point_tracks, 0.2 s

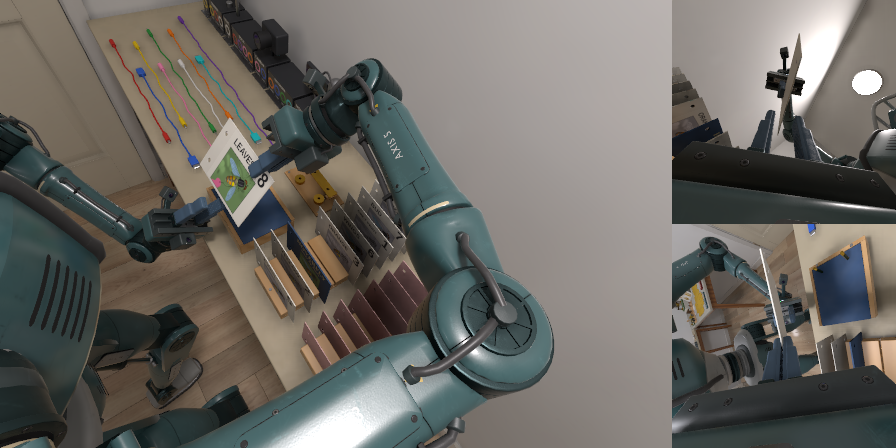R -119 -84 520, -78 38 50, 54 0 84, 1. L -221 -33 585, 79 -36 -50, -53 1 -85, 26. Base. Camera 665, 14 -51 -85
0: (316.6, 128.8, 0.461)
1: (253.2, 167.8, 0.512)
2: (263.1, 169.7, 0.529)
10: (170.8, 228.3, 0.645)
11: (197.0, 203.8, 0.566)
12: (219.2, 204.8, 0.605)
base: (0.000, 0.000, 0.000)

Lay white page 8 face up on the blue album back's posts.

0: (315.3, 128.4, 0.461)
1: (252.1, 167.3, 0.512)
2: (261.6, 169.1, 0.529)
10: (177.6, 223.9, 0.633)
11: (205.6, 198.2, 0.554)
12: (227.7, 199.6, 0.593)
